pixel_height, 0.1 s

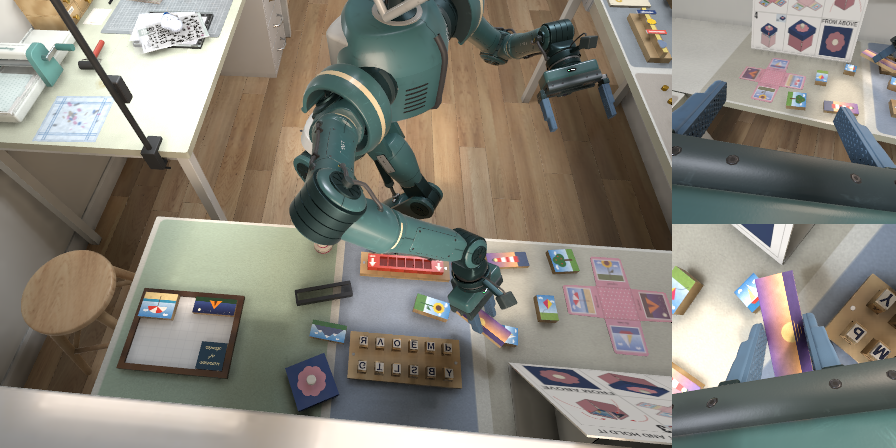R 290 819 248, 36 86 -35, -69 -1 -72, 38. L 530 652 646, 17 34 -92, -97 22 -10, 110. Base. Camera 907, -2 86 51, 100 2 0

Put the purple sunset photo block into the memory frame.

R470330087500519500493 L580118254 B500500500
